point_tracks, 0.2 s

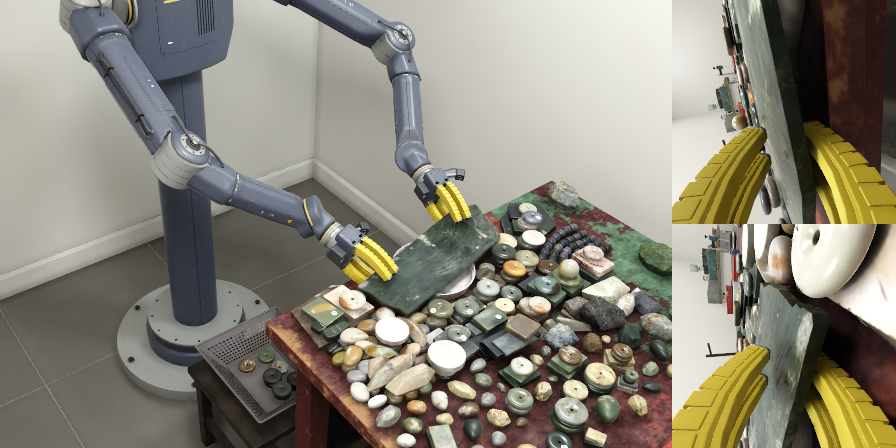R 119 132 1758, 76 63 -17, -34 61 72, 29. L 315 2 1942, 48 78 -41, -23 56 80, 29. Camera 1963, 5 -79 -61
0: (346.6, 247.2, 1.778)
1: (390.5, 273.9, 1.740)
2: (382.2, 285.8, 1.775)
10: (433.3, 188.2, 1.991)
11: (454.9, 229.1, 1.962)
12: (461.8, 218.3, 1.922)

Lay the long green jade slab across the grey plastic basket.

0: (351.6, 249.5, 1.772)
1: (395.6, 276.5, 1.735)
2: (387.4, 288.1, 1.769)
10: (437.1, 191.3, 1.981)
11: (459.0, 232.4, 1.951)
12: (465.9, 221.8, 1.913)
